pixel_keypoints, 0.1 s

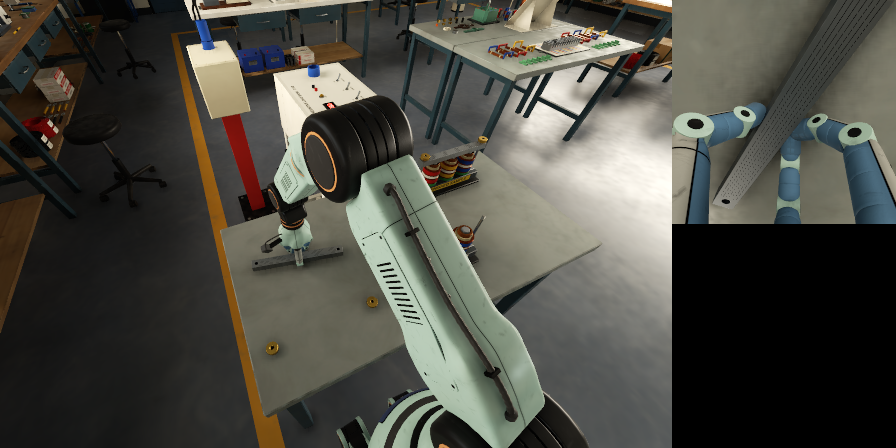R -112 93 835, 0 66 75, -22 -74 64, 17, tips 0 -25 146, 5 11 140, -6 11 141. Base. Camera 709, 0 -65 -76

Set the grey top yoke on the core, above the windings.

R458507500463554496461536503t500498500i502501500m498501500
